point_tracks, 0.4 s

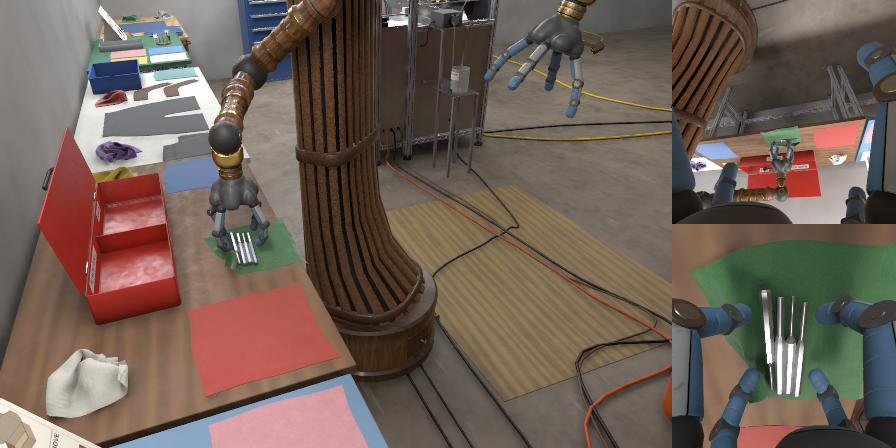R -261 31 1366, 4 86 51, 89 21 -41, 102, tips 0 -61 179, 60 0 179, 0 61 179, -60 0 179. L 474 -323 1221, -31 83 46, 74 52 -44, 195, tips 0 110 179, 146 0 157, 0 -110 179, -146 0 157. Base. Camera 1599, -3 -86 -51
0: (233.6, 195.5, 1.305)
1: (221.9, 229.6, 1.391)
2: (258.0, 239.2, 1.341)
3: (0.000, -0.061, 0.179)
4: (0.060, 0.000, 0.179)
5: (0.000, 0.061, 0.179)
6: (-0.060, 0.000, 0.179)
10: (553.4, 42.5, 1.166)
11: (569.6, 109.7, 1.174)
12: (490.0, 74.4, 1.268)
13: (0.000, 0.110, 0.179)
14: (0.146, 0.000, 0.157)
15: (0.000, -0.110, 0.179)
16: (-0.146, 0.000, 0.157)
base: (0.000, 0.000, 0.000)

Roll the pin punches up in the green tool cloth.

0: (233.4, 199.3, 1.310)
1: (221.3, 233.0, 1.397)
2: (258.2, 243.0, 1.345)
3: (0.000, -0.062, 0.179)
4: (0.061, 0.000, 0.179)
5: (0.000, 0.063, 0.179)
6: (-0.062, 0.000, 0.179)
14: (0.146, 0.000, 0.158)
